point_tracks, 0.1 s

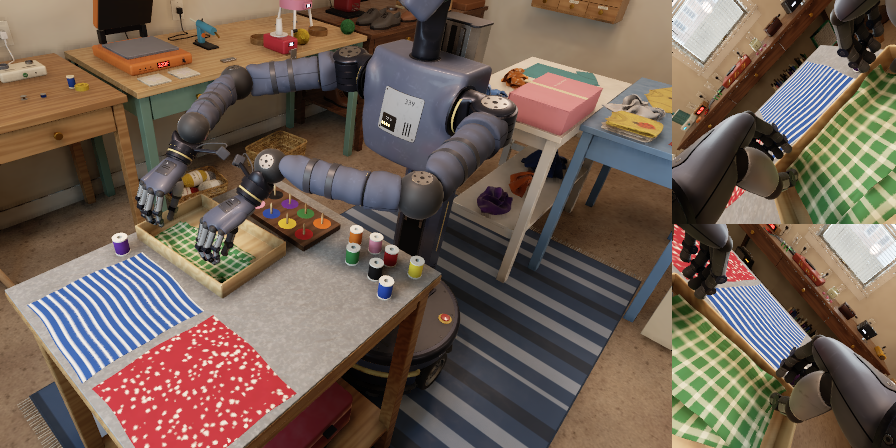R -399 -13 1111, -19 87 46, -41 35 -84, 21, tips 15 28 124, 21 65 125, 4 65 125, -13 65 122, -27 67 110. L -257 60 1029, -18 88 45, 76 -17 63, 22, tips 15 -28 124, 21 -65 125, 4 -65 125, -12 -65 121, -28 -68 109. Base. Camera 1525, 7 -80 -59
0: (165.3, 169.8, 1.056)
1: (170.0, 214.3, 1.128)
2: (157.4, 220.3, 1.093)
3: (0.015, 0.028, 0.124)
4: (0.021, 0.065, 0.125)
5: (0.004, 0.065, 0.125)
6: (-0.013, 0.065, 0.122)
7: (-0.027, 0.067, 0.110)
10: (219.4, 201.1, 0.975)
11: (224.3, 249.1, 1.042)
12: (206.6, 253.1, 1.016)
13: (0.015, -0.028, 0.124)
14: (0.021, -0.065, 0.125)
15: (0.004, -0.065, 0.125)
16: (-0.012, -0.065, 0.121)
17: (-0.028, -0.068, 0.109)
base: (0.000, 0.000, 0.000)

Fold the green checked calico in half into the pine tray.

0: (165.3, 166.3, 1.049)
1: (172.9, 209.1, 1.128)
2: (160.6, 216.2, 1.095)
3: (0.015, 0.028, 0.125)
4: (0.021, 0.065, 0.126)
10: (218.4, 196.7, 0.969)
11: (227.2, 243.5, 1.041)
12: (209.6, 248.5, 1.017)
13: (0.015, -0.029, 0.124)
